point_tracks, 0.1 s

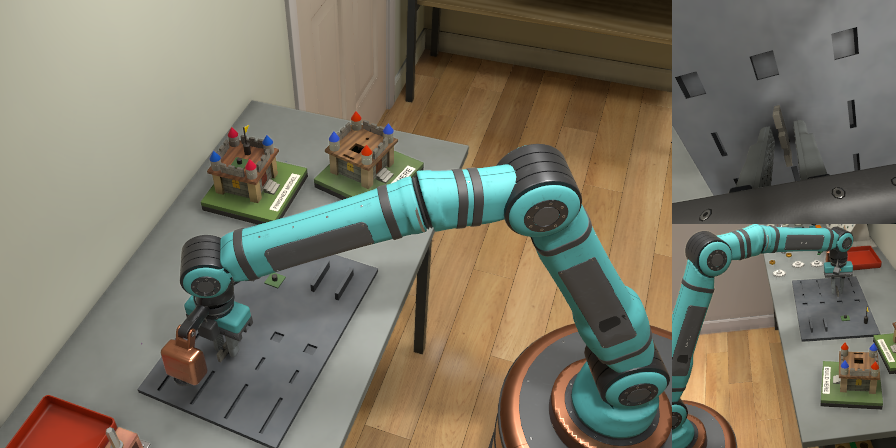R -204 227 1458, 5 70 71, 89 29 -35, 22. Camera 1214, -4 -70 -71
0: (215.3, 304.7, 1.373)
1: (216.1, 341.4, 1.465)
2: (235.0, 349.0, 1.451)

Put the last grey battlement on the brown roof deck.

0: (215.9, 304.5, 1.373)
1: (220.2, 343.1, 1.462)
2: (230.6, 347.3, 1.454)
